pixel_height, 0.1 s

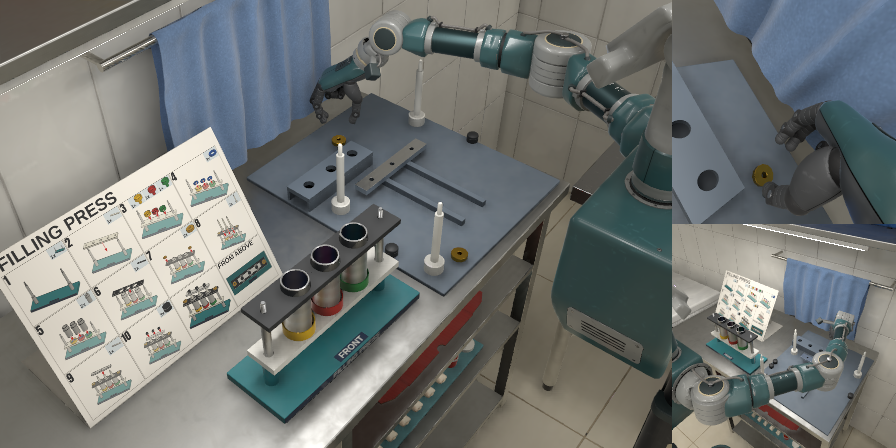R -8 941 1335, 1 100 0, -98 1 20, 44, tips 15 17 124, 24 76 125, 7 76 125, -10 40 66, -22 39 60. Base. Camera 1036, -1 68 73, 100 1 0

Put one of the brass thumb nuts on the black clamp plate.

R337122066501499500501t500500500i500500500m500501499r500500500l501500500 B500500500
